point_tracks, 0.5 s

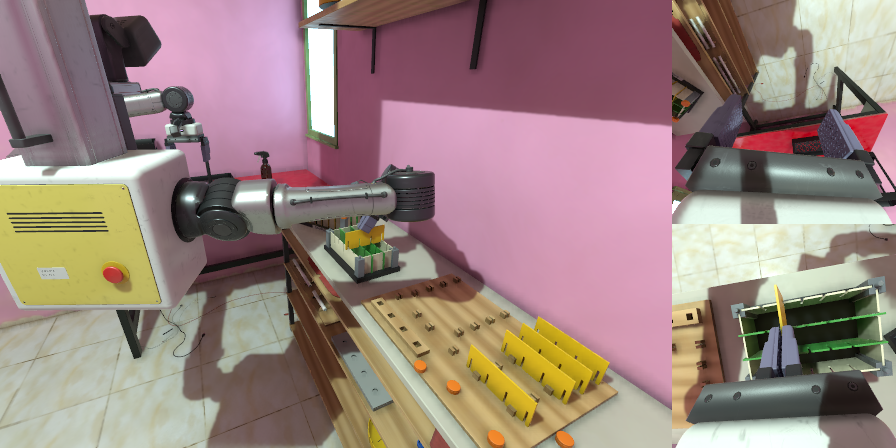R 90 10 994, -52 85 12, -43 -37 82, 2. L -468 -214 1013, 1 91 41, -100 1 0, 94. Base. Camera 557, -1 -91 -41
0: (384.1, 193.5, 0.980)
1: (365.5, 227.6, 0.985)
2: (362.0, 224.9, 1.003)
10: (181.2, 116.9, 0.964)
11: (171.3, 156.3, 1.013)
12: (206.8, 156.0, 1.013)
base: (0.000, 0.000, 0.000)

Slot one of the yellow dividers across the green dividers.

0: (383.9, 197.3, 0.985)
1: (365.4, 231.2, 0.991)
2: (362.1, 228.7, 1.008)
10: (181.2, 116.9, 0.964)
11: (171.3, 156.4, 1.013)
12: (206.8, 156.0, 1.013)
